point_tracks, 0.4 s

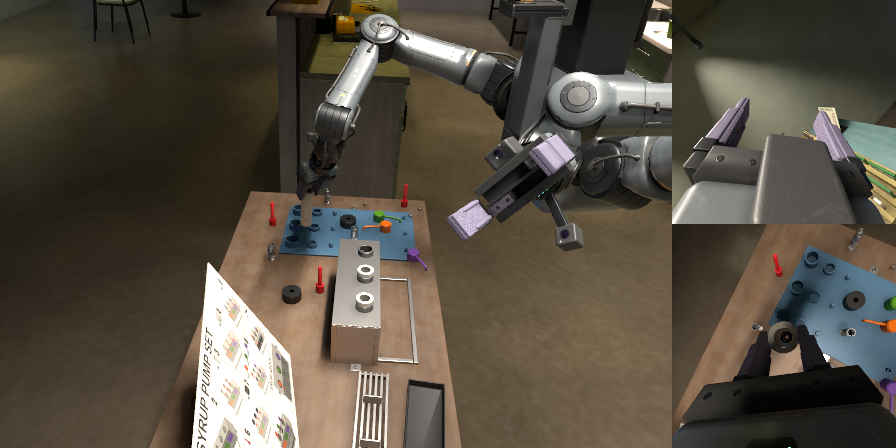R -77 -89 1550, -31 51 80, 83 -27 49, 40. L 160 -29 543, -52 24 -82, -61 58 55, 94. Base. Camera 1748, 3 -85 -53
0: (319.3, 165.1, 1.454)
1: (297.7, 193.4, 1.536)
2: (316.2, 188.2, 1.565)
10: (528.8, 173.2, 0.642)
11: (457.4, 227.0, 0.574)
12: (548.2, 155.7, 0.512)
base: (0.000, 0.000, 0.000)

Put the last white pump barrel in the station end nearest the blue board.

0: (346.6, 166.6, 1.385)
1: (324.7, 195.1, 1.472)
2: (342.2, 190.6, 1.495)
